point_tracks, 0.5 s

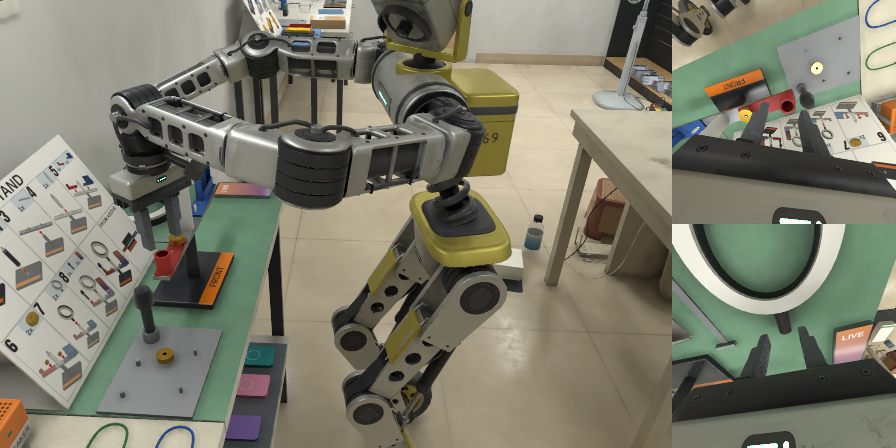R -367 -74 1297, 24 84 49, 8 -52 85, 40. L -279 17 890, -1 85 52, -58 42 -70, 42. Base. Camera 1472, 1 -86 -52
0: (157.0, 144.4, 1.239)
1: (173.3, 197.3, 1.272)
2: (181.5, 185.3, 1.323)
10: (148.4, 165.7, 0.828)
11: (144.9, 242.4, 0.869)
12: (175.8, 225.6, 0.912)
base: (0.000, 0.000, 0.000)

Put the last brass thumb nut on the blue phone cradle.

0: (157.0, 144.2, 1.239)
1: (173.3, 197.1, 1.272)
2: (181.5, 185.1, 1.323)
10: (141.4, 180.0, 0.796)
11: (155.4, 260.7, 0.834)
12: (153.4, 239.1, 0.884)
